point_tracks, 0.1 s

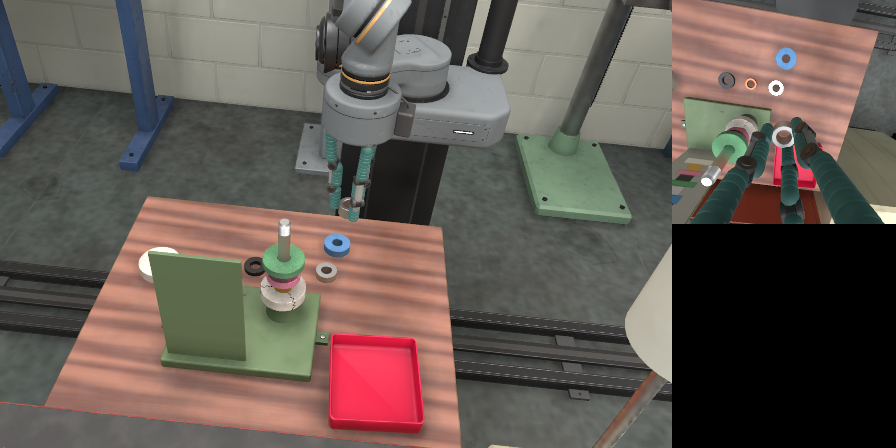R 21 -32 889, -8 74 67, 68 -45 58, 28. Base. Camera 1499, 8 -74 -67
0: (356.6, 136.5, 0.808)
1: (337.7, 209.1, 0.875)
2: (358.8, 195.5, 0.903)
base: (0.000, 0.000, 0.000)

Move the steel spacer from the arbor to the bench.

0: (362.6, 160.6, 0.847)
1: (345.8, 227.6, 0.916)
2: (363.4, 215.5, 0.940)
